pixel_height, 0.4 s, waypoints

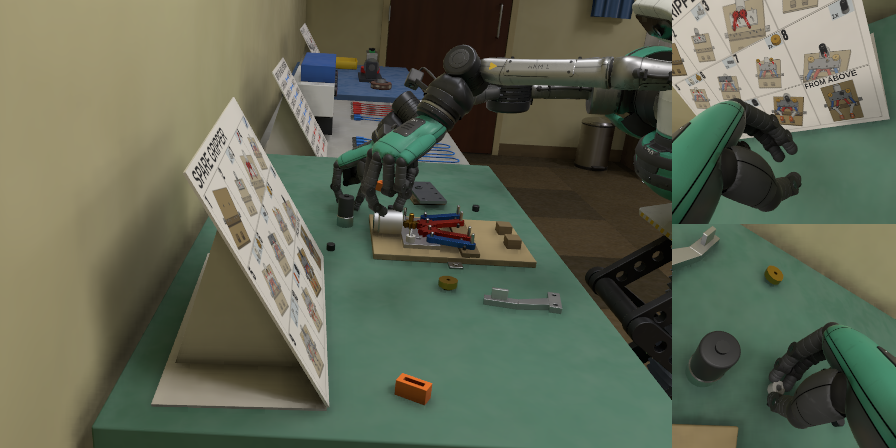R 52 426 1285, -1 100 -1, -93 -1 36, 7, tips 16 35 125, 24 57 125, 6 56 126, -10 41 58, -21 40 53. L 96 312 945, 0 100 1, 87 0 49, 18, tips 15 -30 124, 24 -62 125, 6 -63 125, -10 -40 66, -21 -39 60. Base. Camera 446, 2 35 94, 100 -5 0

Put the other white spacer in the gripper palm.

R350189047500500500493t500510497i499496499m500495498r500500498l500501499 L388203134500500500501t500500500i500501500m500500500r500500500l500500500 B500500500
